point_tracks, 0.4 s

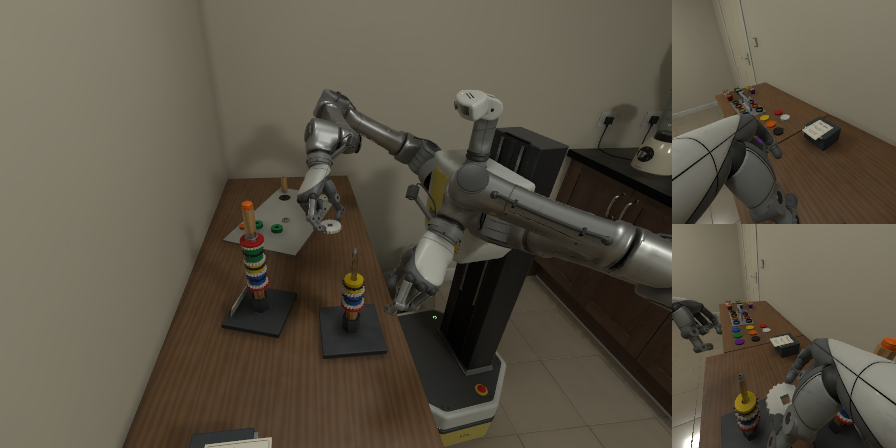R -10 2 807, 39 90 21, -59 41 -69, 29, tips 15 20 122, 17 81 124, 7 48 68, -11 46 60. L 99 138 637, -50 68 53, 21 -50 84, 33, tips 14 -17 124, 16 -84 125, 7 -47 80, -11 -44 71. Base. Camera 710, 2 -85 -52
0: (310.5, 177.7, 0.782)
1: (336.6, 219.8, 0.824)
2: (324.5, 228.3, 0.790)
3: (0.015, 0.020, 0.122)
4: (0.017, 0.081, 0.124)
5: (0.007, 0.048, 0.068)
6: (-0.011, 0.046, 0.060)
10: (428.3, 256.0, 0.573)
11: (388.2, 286.6, 0.659)
12: (386.0, 305.7, 0.615)
13: (0.014, -0.017, 0.124)
14: (0.016, -0.084, 0.125)
15: (0.007, -0.047, 0.080)
16: (-0.011, -0.044, 0.071)
base: (0.000, 0.000, 0.000)

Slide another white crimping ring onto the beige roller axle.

0: (318.5, 187.3, 0.738)
1: (344.1, 232.4, 0.775)
2: (335.9, 239.0, 0.752)
3: (0.017, 0.034, 0.119)
4: (0.019, 0.066, 0.119)
6: (-0.011, 0.047, 0.061)
10: (428.3, 256.0, 0.573)
11: (388.2, 286.5, 0.659)
12: (386.0, 305.7, 0.615)
13: (0.014, -0.016, 0.124)
15: (0.007, -0.048, 0.079)
16: (-0.011, -0.043, 0.070)
